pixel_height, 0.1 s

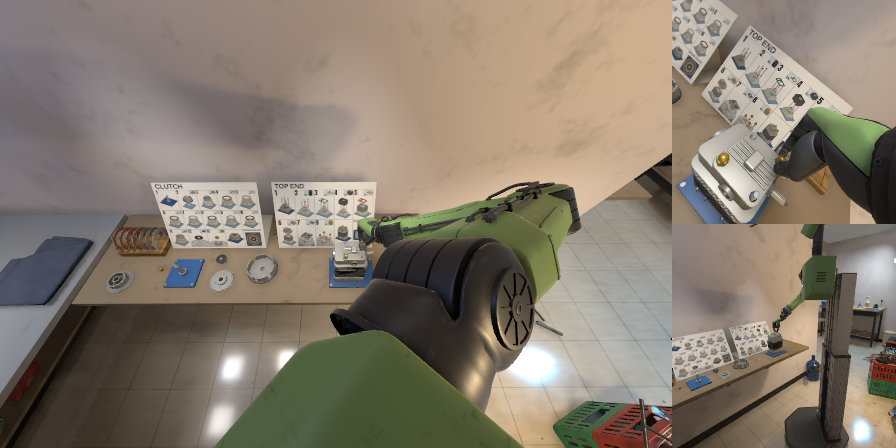R 93 681 413, -7 100 -1, -28 -1 96, 1, tips 15 35 125, 16 59 126, 7 44 74, -10 40 66. Base. Head -49 54. Camera 893, 0 81 58, 100 0 0

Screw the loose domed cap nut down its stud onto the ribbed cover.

R361240209500502501499t502520491i504476491m500500498r500500498 B500500500 E500500
